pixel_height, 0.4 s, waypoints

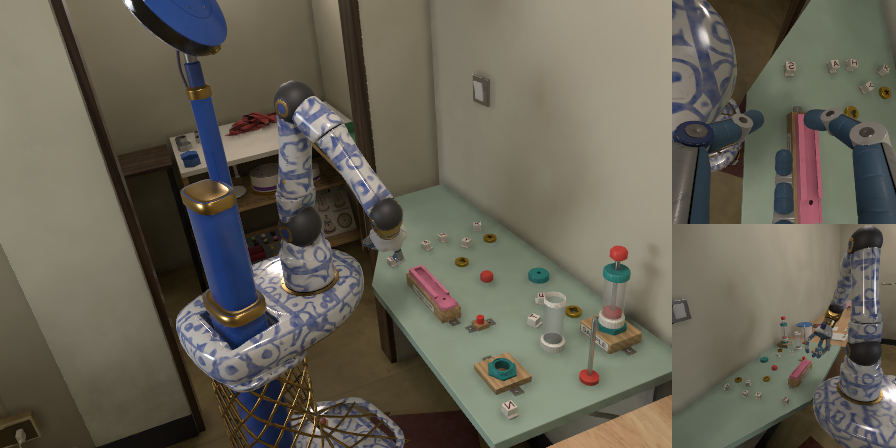R 35 804 1334, 2 74 67, 100 4 -7, 44, tips 0 -30 146, 26 15 147, -26 15 147. Camera 980, -6 47 88, 99 13 0

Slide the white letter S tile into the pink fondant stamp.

R388256110452414493501t500500500i500500499m500500499
